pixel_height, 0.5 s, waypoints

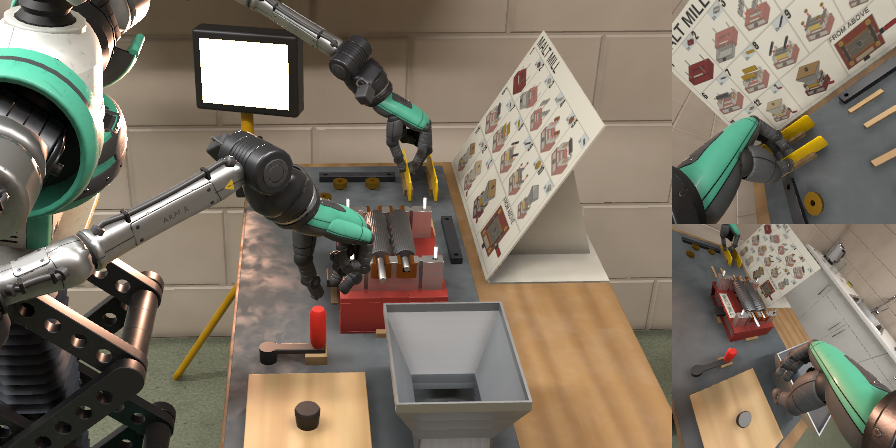R -7 656 1029, 0 100 0, 80 0 60, 18, tips 15 31 124, 23 63 125, 6 64 125, -10 40 66, -21 39 60. L 128 803 1655, -2 100 0, -100 -2 -4, 0, tips 15 -40 124, 24 -54 126, 6 -55 125, -10 -40 60, -21 -40 55. Base. Camera 858, 0 49 87, 100 0 0

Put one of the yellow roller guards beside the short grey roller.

R328283203500500500501t500501500r500500500l499500500 L407152087t501486494i498508497m500506497r500499496l500499497
